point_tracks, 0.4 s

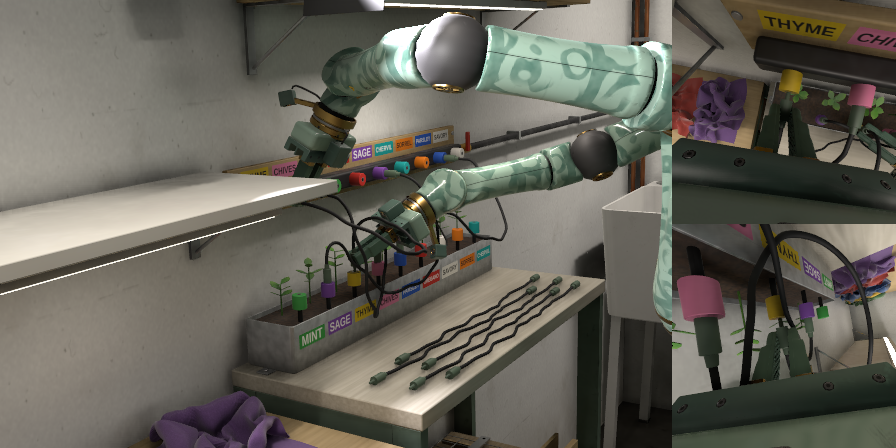R 39 56 1529, -78 56 -27, 44 18 -88, 12. L -63 -42 1372, -42 86 31, 57 -2 82, 12. Base. Camera 1362, -4 -98 -20
0: (409.0, 216.8, 1.561)
1: (353.3, 252.9, 1.543)
2: (361.5, 256.7, 1.515)
10: (326.8, 128.9, 1.335)
11: (301.3, 196.3, 1.385)
12: (289.2, 196.1, 1.359)
base: (0.000, 0.000, 0.000)

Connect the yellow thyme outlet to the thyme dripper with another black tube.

0: (409.1, 221.2, 1.563)
1: (355.0, 258.0, 1.539)
2: (360.2, 260.5, 1.521)
10: (322.7, 129.2, 1.339)
11: (295.1, 196.3, 1.384)
12: (287.4, 196.2, 1.367)
